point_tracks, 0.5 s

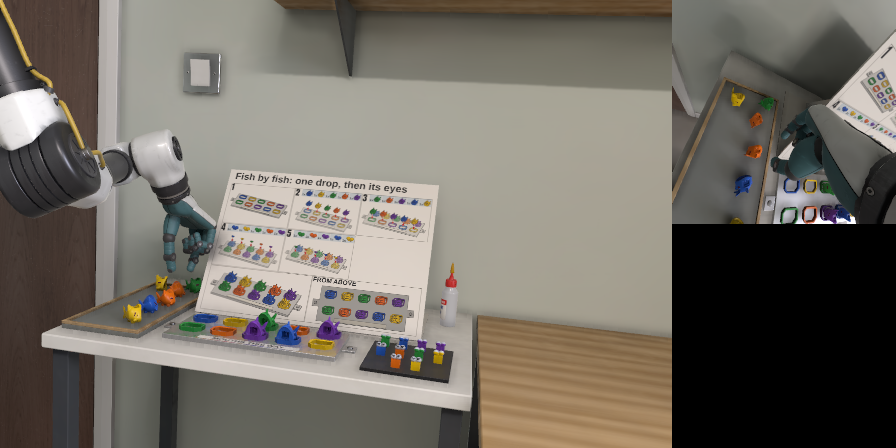R -290 77 1155, -12 99 0, 49 6 87, 20, tips 15 22 124, 15 72 125, 6 44 74, -10 41 66, -21 39 60. Base. Camera 336, 6 -99 -13
0: (188.0, 200.3, 1.155)
1: (172.9, 263.7, 1.138)
2: (188.1, 263.7, 1.173)
3: (0.015, 0.022, 0.124)
4: (0.015, 0.072, 0.125)
5: (0.006, 0.044, 0.074)
6: (-0.010, 0.041, 0.066)
7: (-0.021, 0.039, 0.060)
base: (0.000, 0.000, 0.000)

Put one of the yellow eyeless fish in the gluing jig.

0: (167.0, 205.6, 1.237)
1: (161.5, 266.0, 1.232)
2: (167.6, 262.3, 1.271)
4: (0.015, 0.071, 0.126)
5: (0.006, 0.043, 0.074)
7: (-0.021, 0.039, 0.059)
